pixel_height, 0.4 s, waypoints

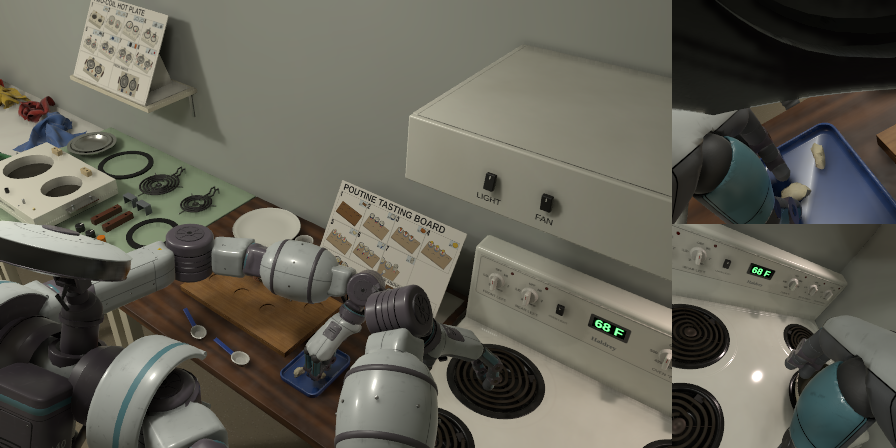R 200 921 784, 0 100 -1, 97 0 25, 119, tips 21 -14 152, 30 130 154, 6 130 155. L -48 1214 1078, -9 99 7, 66 0 75, 10, tips 21 -36 153, 23 -79 155, 9 -55 93. Camera 1248, 0 58 81, 100 1 0

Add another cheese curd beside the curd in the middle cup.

R448382327501500500500t500500500 L320371025500499500501t500501500i500500500m500500500
